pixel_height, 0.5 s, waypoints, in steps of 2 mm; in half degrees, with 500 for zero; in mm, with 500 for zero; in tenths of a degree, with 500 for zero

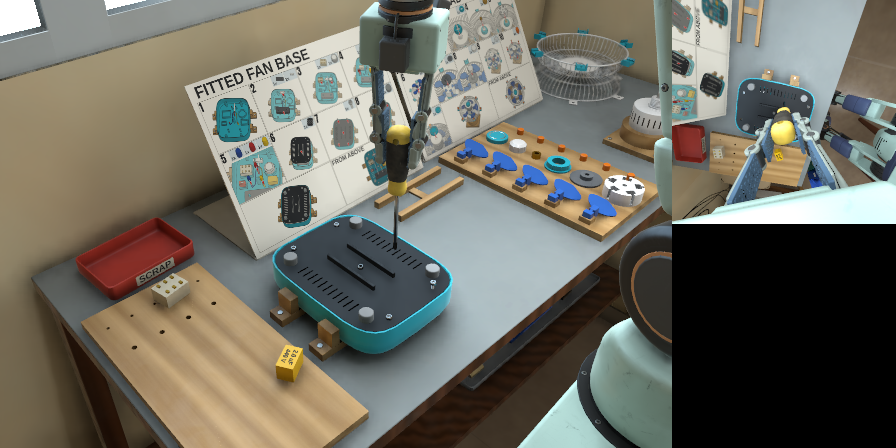R 78 433 757, 0 100 0, 94 0 -35, 31. Base. Camera 1469, -1 59 81, 100 1 0

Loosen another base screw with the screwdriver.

R359128519501622500491 B500500500
